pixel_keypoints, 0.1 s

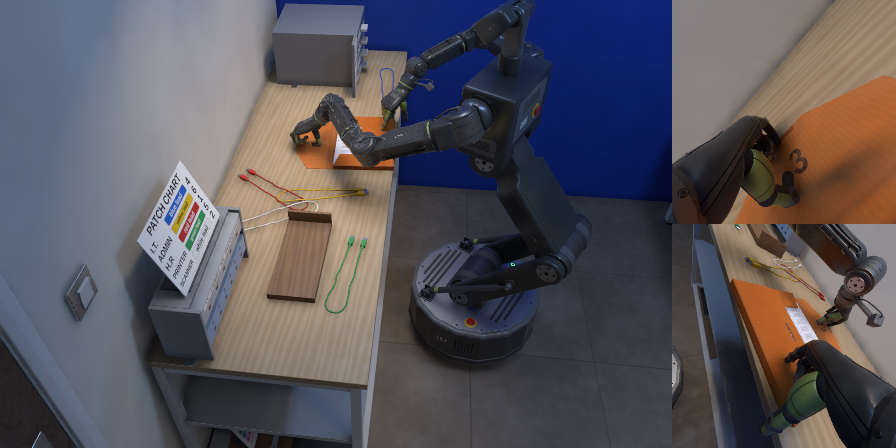R 219 -382 2306, 1 73 68, -83 39 -41, 66, tips 15 -11 123, 16 97 126, 6 44 74, -10 40 66, -22 39 59. L -111 -291 2274, -2 79 62, 97 16 -18, 27, tips 16 -18 106, 16 -77 108, 6 -44 75, -10 -40 66, -21 -39 59. Base. Camera 1351, -4 -72 -69

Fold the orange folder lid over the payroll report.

R557312502564348502549358504t500500500i502498500m500500500r500500500l500500500 L469340499476384500461380500t500500500i500500499m500500500r500500500l500500500 B500500500
